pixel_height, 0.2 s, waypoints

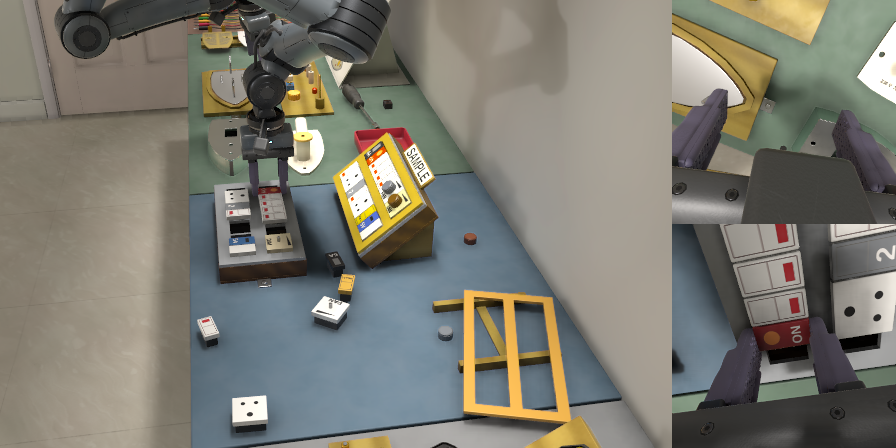R -128 736 1283, 0 100 1, -99 0 -17, 43. L -174 638 1701, 6 99 16, 35 12 -93, 94. Base. Camera 789, 0 54 84, 100 0 0

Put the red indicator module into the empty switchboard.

R268186052500500500510 L259058151 B500500500
